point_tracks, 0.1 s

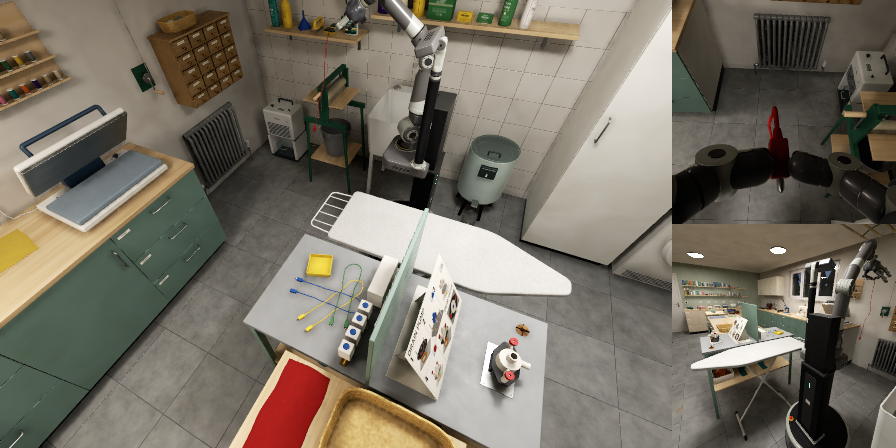R 15 -1016 1625, -63 20 75, 46 -68 57, 9, tips 0 -19 158, 30 97 175, 0 13 160, -30 97 175. Base. Camera 2134, -4 -66 -75
0: (353.5, 11.1, 1.535)
1: (336.6, 28.3, 1.617)
2: (339.2, 26.4, 1.633)
3: (0.000, -0.019, 0.158)
4: (0.030, 0.097, 0.175)
5: (0.000, 0.013, 0.160)
6: (-0.030, 0.097, 0.175)
base: (0.000, 0.000, 0.000)

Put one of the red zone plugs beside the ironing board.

0: (353.4, 11.1, 1.535)
1: (337.0, 28.0, 1.620)
2: (338.7, 26.7, 1.631)
3: (0.000, -0.015, 0.156)
5: (0.000, 0.007, 0.158)
6: (-0.030, 0.096, 0.175)
base: (0.009, 0.000, 0.002)
